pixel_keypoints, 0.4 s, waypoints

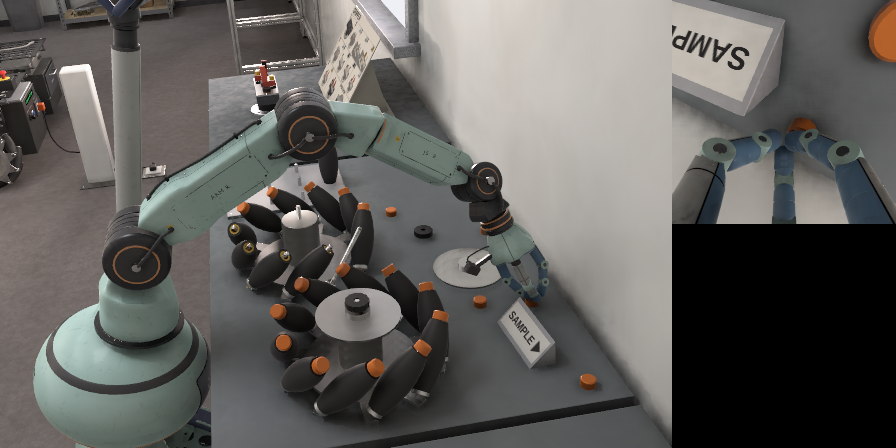R 385 134 1424, 49 84 21, 15 -32 93, 4, tips 0 -11 146, 7 5 146, -9 5 146. Base. Camera 895, -7 -86 -51

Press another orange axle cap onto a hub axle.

R658523509686605505684593513t500501500i515508506m500500500
